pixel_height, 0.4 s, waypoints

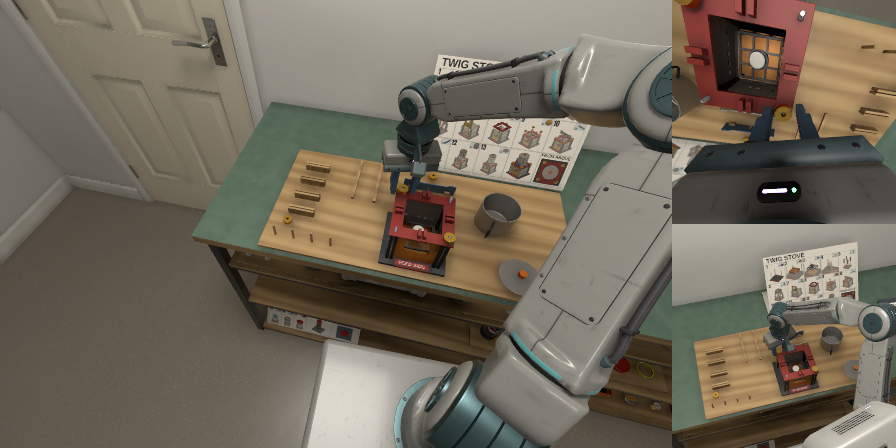R 153 564 505, 0 100 0, -100 0 -2, 34. Camera 710, 0 81 58, 100 0 0

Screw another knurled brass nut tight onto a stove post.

R402187145500500500466
